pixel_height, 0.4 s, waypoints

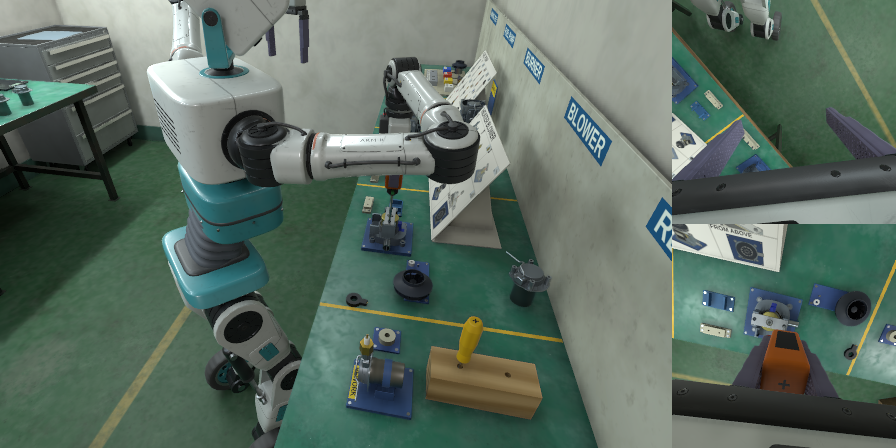R 149 490 892, 1 100 0, -11 0 -99, 42. L -148 287 1299, 0 100 0, -78 0 63, 128. Base. Camera 713, 0 58 81, 100 0 0

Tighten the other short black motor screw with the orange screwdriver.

R392181208500500501490 L287054425500500500500 B500500500
